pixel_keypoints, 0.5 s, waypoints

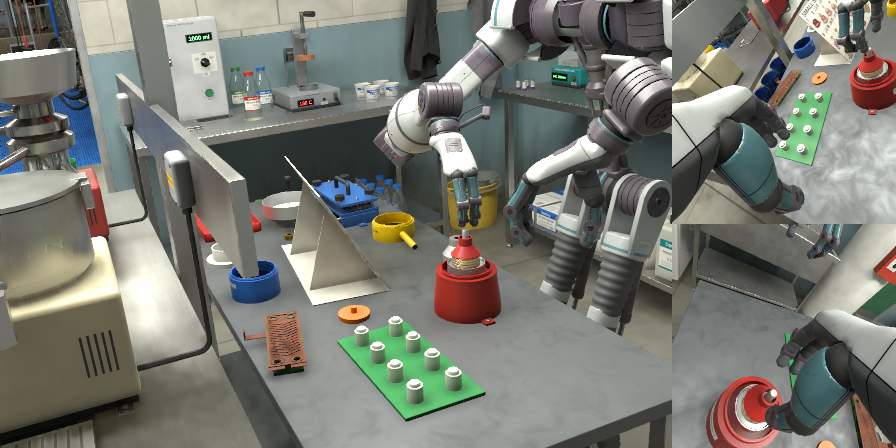R 273 -25 1453, 12 94 32, -2 33 -94, 56, tips 21 18 153, 34 95 154, 9 95 154. L 351 15 1089, 8 94 34, 89 8 -44, 69, tips 21 -13 153, 34 -102 155, 9 -103 155. Base. Camera 716, -9 -94 -34

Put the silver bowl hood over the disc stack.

R619388559615458558630473558t500500501i500502500m500502501 L720404500749517499689509501t500500501i500500500m500500500 B499500500
